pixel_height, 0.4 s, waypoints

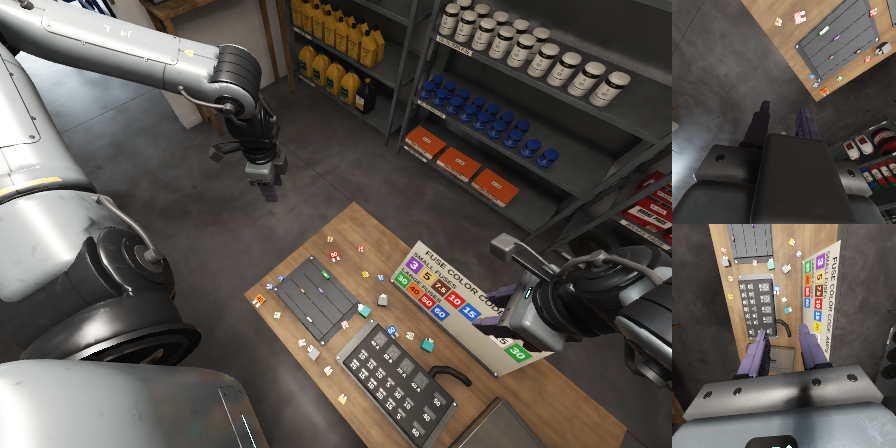R 245 448 87, -11 99 12, 62 -2 78, 41. L -152 543 397, 0 100 0, -10 0 -100, 39. Base. Camera 893, 0 88 48, 100 0 0

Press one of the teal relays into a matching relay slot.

R483327406496573517498 L280225283500539500500 B500500500
